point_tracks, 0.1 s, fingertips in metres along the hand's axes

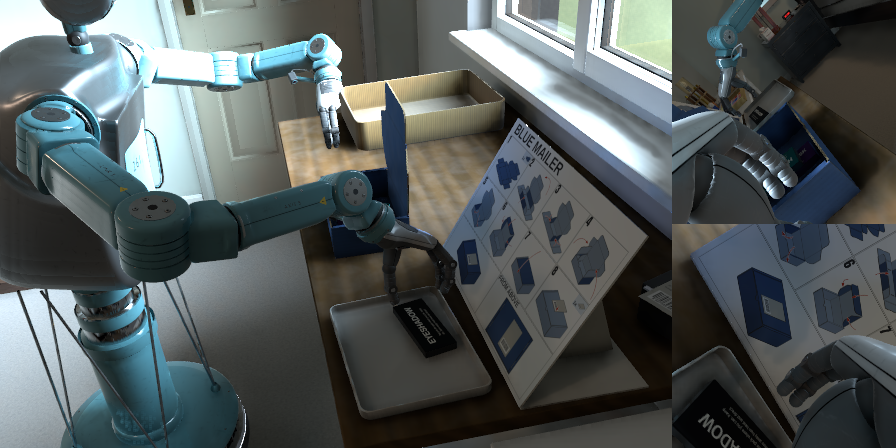R 135 108 1040, 16 93 32, 94 -24 24, 69, tips 15 5 124, 21 88 126, 5 88 125. L -13 -196 1485, 12 94 31, -7 -31 95, 32, tips 15 -23 124, 21 -70 125, 4 -70 125. Base. Camera 1457, -10 -86 -50
0: (408.2, 220.4, 1.002)
1: (392.4, 296.1, 1.029)
2: (441.5, 281.7, 1.050)
3 thumb: (0.015, 0.005, 0.124)
4 index: (0.021, 0.088, 0.126)
5 middle: (0.005, 0.088, 0.125)
10: (323.1, 87.9, 1.448)
11: (328.8, 137.6, 1.510)
12: (330.2, 141.6, 1.461)
13 thumb: (0.015, -0.023, 0.124)
14 index: (0.021, -0.070, 0.125)
15 middle: (0.004, -0.070, 0.125)
base: (0.000, 0.000, 0.000)

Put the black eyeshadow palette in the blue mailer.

0: (408.5, 228.8, 1.009)
1: (392.9, 303.7, 1.037)
2: (441.7, 289.1, 1.058)
3 thumb: (0.015, 0.004, 0.124)
4 index: (0.021, 0.089, 0.126)
5 middle: (0.005, 0.089, 0.125)
10: (323.0, 88.0, 1.447)
11: (328.7, 137.6, 1.510)
12: (330.2, 141.7, 1.460)
14 index: (0.022, -0.071, 0.126)
15 middle: (0.004, -0.071, 0.126)
